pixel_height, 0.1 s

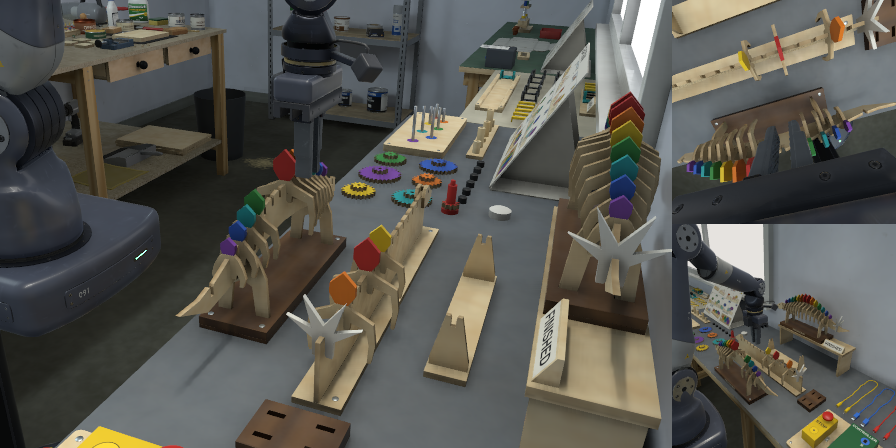R -26 275 779, 0 100 0, -35 0 -94, 15. Base. Camera 491, 2 42 91, 100 -4 0

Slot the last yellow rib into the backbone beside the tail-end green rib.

R346181195500500499500 B500500500
